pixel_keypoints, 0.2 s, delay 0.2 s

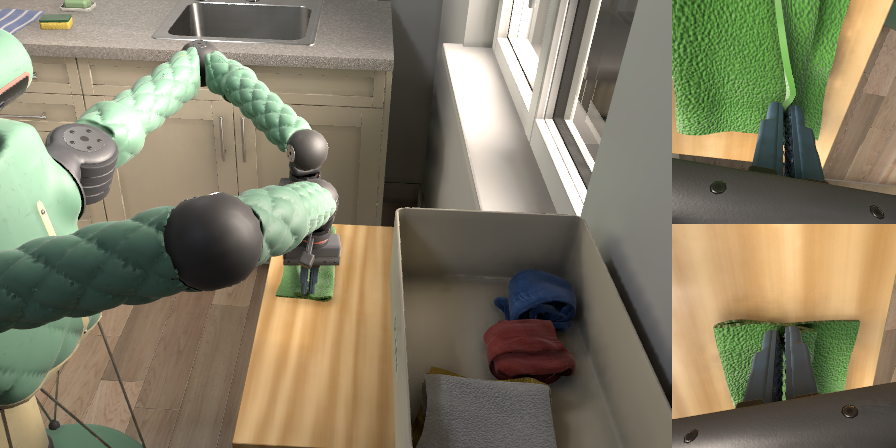R -58 129 1420, -9 82 56, -99 -1 -15, 5. L -81 12 1592, -10 82 56, -99 -12 0, 4. Camera 933, 3 -83 -56

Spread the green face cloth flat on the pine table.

R474520499479590499460590498 L465437499453503499469505499
